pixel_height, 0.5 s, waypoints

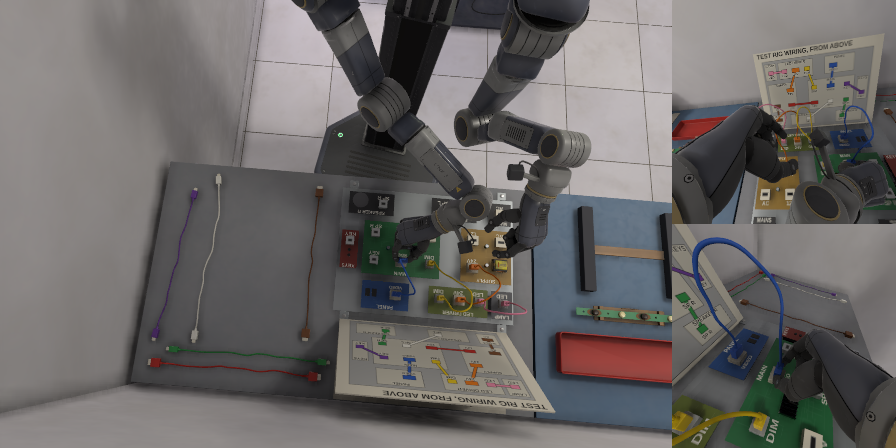R 179 1157 199, -13 88 -45, -99 -11 9, 5, tips 16 34 123, 17 63 126, 7 45 62, -10 43 56, -22 42 51. L 343 967 204, -44 89 -10, -22 0 98, 23, tips 15 -20 124, 15 -73 126, 6 -43 74, -10 -40 66, -21 -39 60. Base. Camera 1206, 1 97 24, 100 -1 0

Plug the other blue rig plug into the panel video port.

R402257037501500500495t501528488i504469486m500500500r500500500l501500501 L493240239500500500499t500500500i500501500m500500500l500500500 B500500500
